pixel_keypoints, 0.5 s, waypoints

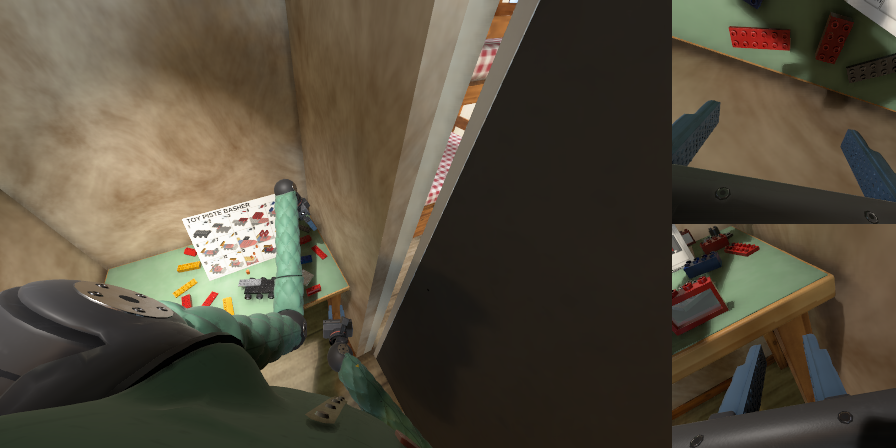R -1 356 940, -8 -43 90, 100 -1 8, 35. L -127 -18 1038, 34 55 76, -49 -59 65, 110. Base. Head 25 45. Camera 912, 0 -70 -71

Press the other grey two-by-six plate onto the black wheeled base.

R501662500 L468475560460495531483508570 B500500500 E499500
